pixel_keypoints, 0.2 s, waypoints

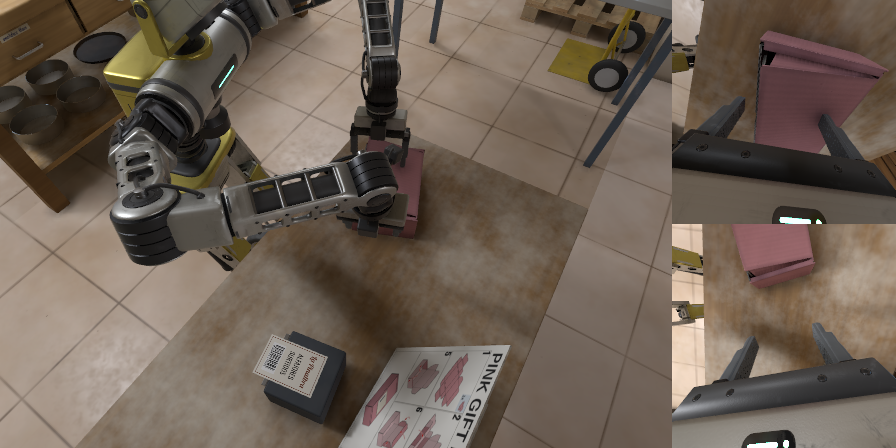R 67 3 777, 9 31 95, 97 17 -15, 76. L 101 -154 1007, 3 73 68, 98 13 -17, 103. Base. Camera 846, -2 -57 -82

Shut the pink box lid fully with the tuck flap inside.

R535465500510494500561508500 L544340511563411514516403508 B500500500
